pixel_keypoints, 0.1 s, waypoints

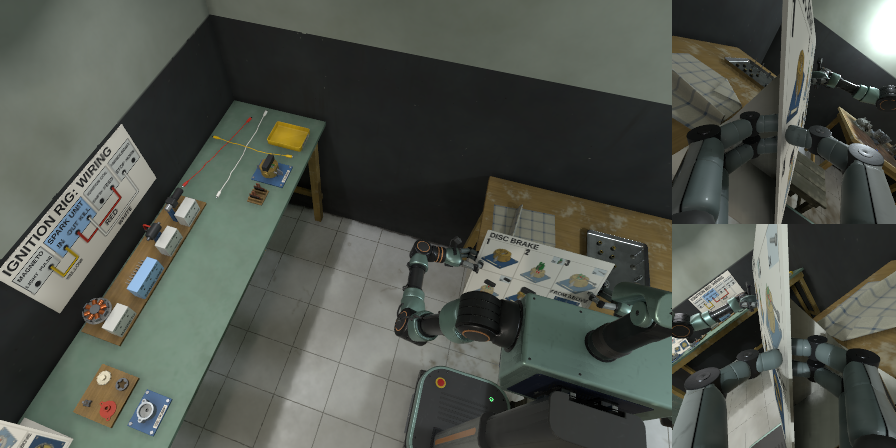R 890 239 1425, -84 -38 39, 52 -35 78, 0, tips 0 -10 130, 12 7 131, -12 7 131. L 542 138 1492, 99 15 4, -4 49 -87, 0, tips 0 10 129, 12 -7 130, -12 -7 130. Base. Camera 1433, -1 -52 -85

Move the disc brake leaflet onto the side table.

R785624508747605504747599510t500511493i500490494m500490494 L613552506645560507644556507t500490493i500509495m500509495 B500500500
